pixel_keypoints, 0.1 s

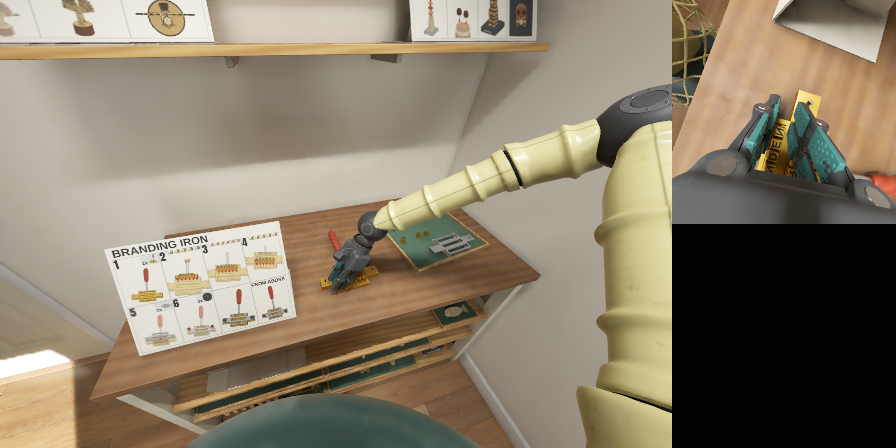R 7 186 733, -42 78 46, -31 -60 74, 21. Base. Camera 662, 0 -77 -64

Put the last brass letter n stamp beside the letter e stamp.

R518544500503593495499574505 B500500500
